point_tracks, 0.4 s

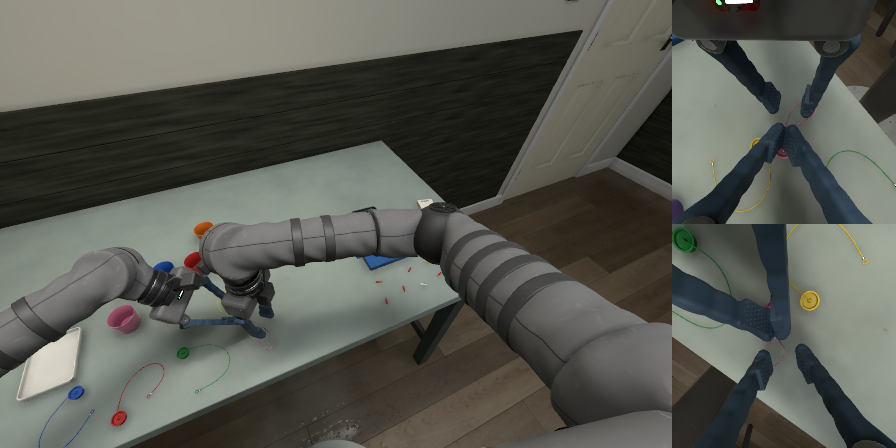R -162 214 624, 0 70 72, 24 -70 68, 30. L -214 201 625, 64 48 60, -19 86 -48, 0. Camera 648, 0 -69 -72
0: (249.0, 292.2, 0.538)
1: (255.7, 331.8, 0.607)
2: (265.3, 310.5, 0.641)
10: (184.6, 297.2, 0.553)
11: (235.5, 319.5, 0.620)
12: (238.8, 310.2, 0.630)

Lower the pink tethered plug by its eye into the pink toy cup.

0: (254.5, 299.4, 0.558)
1: (261.2, 333.4, 0.632)
2: (268.9, 319.4, 0.655)
10: (184.6, 297.2, 0.553)
11: (235.5, 319.5, 0.620)
12: (238.7, 310.2, 0.630)
